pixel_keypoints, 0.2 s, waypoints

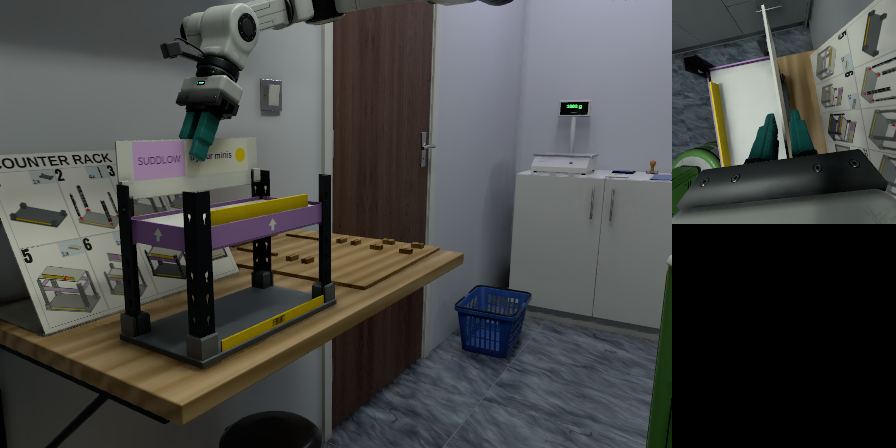R -231 -117 869, -25 95 -19, -83 -11 54, 20. Base. Camera 318, 0 -98 -18

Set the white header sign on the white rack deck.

R378276498 B500500500
